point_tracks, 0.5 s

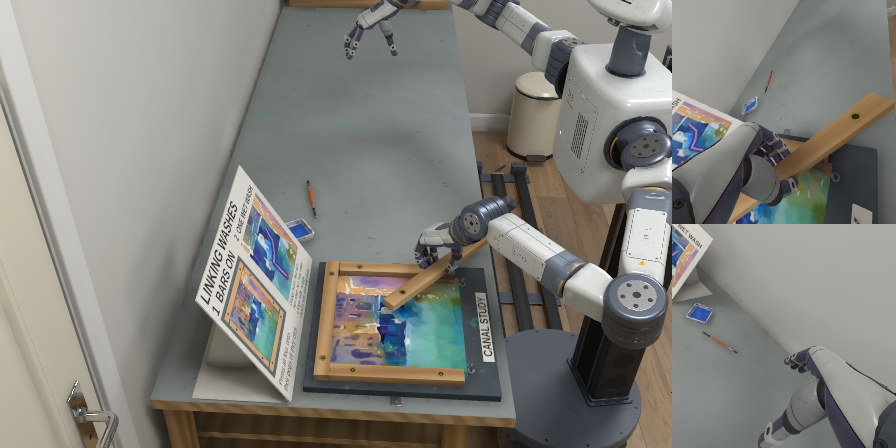R 93 -444 1871, 1 79 61, -99 7 -8, 96, tips 15 -12 123, 21 106 124, 4 106 125, -13 107 122, -28 104 102. L 228 88 1563, 0 79 61, 65 46 -60, 25, tips 16 -26 124, 21 -67 125, 4 -67 125, -13 -66 122, -28 -64 110. Base. Camera 1934, -1 -79 -61
0: (371.9, 7.0, 1.797)
1: (392.9, 50.8, 1.875)
2: (348.7, 53.2, 1.866)
3: (0.015, -0.012, 0.123)
4: (0.021, 0.106, 0.124)
5: (0.004, 0.106, 0.125)
6: (-0.013, 0.107, 0.122)
7: (-0.028, 0.104, 0.102)
10: (444.9, 219.5, 1.489)
11: (447.8, 268.6, 1.549)
12: (432.3, 258.2, 1.576)
13: (0.016, -0.026, 0.124)
14: (0.021, -0.067, 0.125)
15: (0.004, -0.067, 0.125)
16: (-0.013, -0.066, 0.122)
17: (-0.028, -0.064, 0.110)
base: (0.000, 0.000, 0.000)

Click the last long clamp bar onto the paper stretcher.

10: (459.9, 237.4, 1.443)
11: (461.0, 284.0, 1.511)
12: (447.3, 279.6, 1.522)
13: (0.015, -0.039, 0.121)
14: (0.021, -0.060, 0.123)
15: (0.004, -0.063, 0.124)
16: (-0.013, -0.064, 0.121)
